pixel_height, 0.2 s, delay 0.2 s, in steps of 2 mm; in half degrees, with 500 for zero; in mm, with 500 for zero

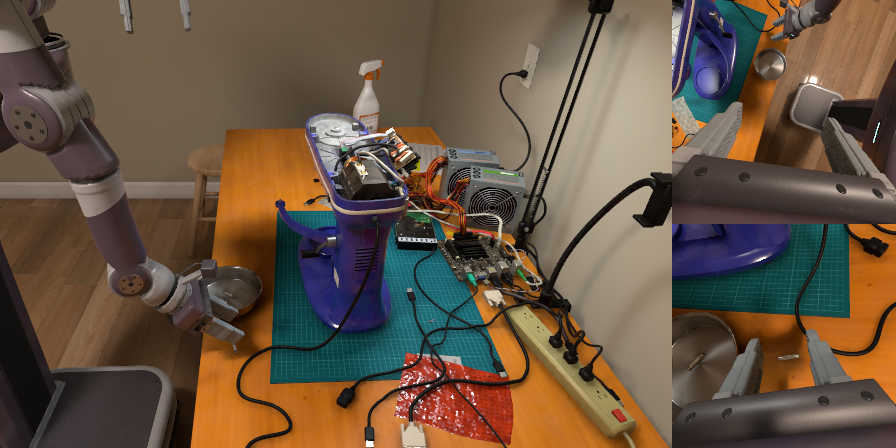R -168 693 703, 66 72 23, 33 0 -94, 52. L -326 224 1011, 13 92 -38, -97 3 -25, 94. Camera 1499, 2 55 84, 100 -4 0

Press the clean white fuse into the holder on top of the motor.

R232330396499503500500 L158024637
